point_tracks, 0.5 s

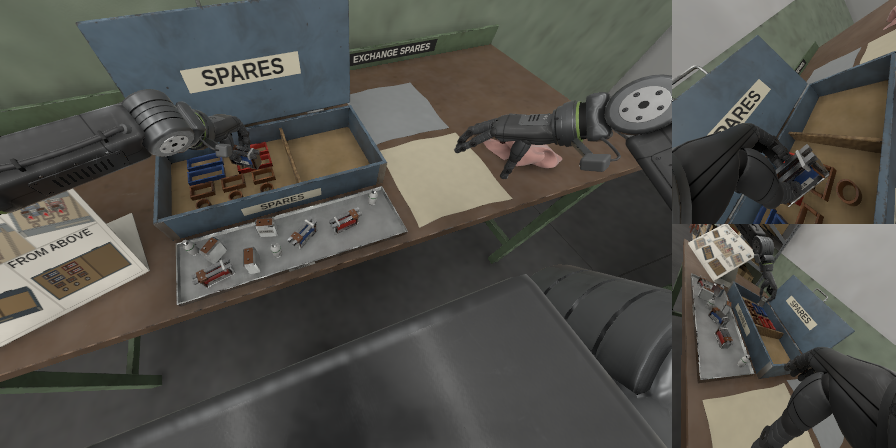R 283 -123 490, -18 42 89, -82 -56 10, 81, tips 13 -10 103, 18 89 104, 3 90 105, -11 90 102, -24 88 86. L -210 -161 560, 4 38 92, -25 90 -36, 21, tips 13 -22 104, 19 -55 106, 4 -56 105, -9 -35 47, -18 -35 43. Base. Head -20 58. Camera 544, 0 -53 -85
0: (536.0, 108.7, 0.383)
1: (504.3, 173.7, 0.485)
2: (458.5, 146.0, 0.495)
3: (0.013, -0.010, 0.103)
4: (0.018, 0.089, 0.104)
5: (0.003, 0.090, 0.105)
6: (-0.011, 0.090, 0.102)
7: (-0.024, 0.088, 0.086)
10: (213.7, 106.6, 0.449)
11: (236.4, 157.8, 0.552)
12: (243.6, 143.0, 0.567)
13: (0.013, -0.022, 0.104)
14: (0.019, -0.055, 0.106)
15: (0.004, -0.056, 0.105)
16: (-0.009, -0.035, 0.047)
17: (-0.018, -0.035, 0.043)
base: (0.000, 0.000, 0.000)
head: (-0.346, 1.013)

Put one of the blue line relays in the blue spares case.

0: (536.0, 108.7, 0.383)
1: (504.4, 173.7, 0.485)
2: (458.6, 146.0, 0.495)
10: (174.6, 97.6, 0.491)
11: (202.2, 144.2, 0.598)
12: (202.6, 135.4, 0.607)
13: (0.015, -0.040, 0.099)
14: (0.019, -0.045, 0.103)
15: (0.005, -0.049, 0.102)
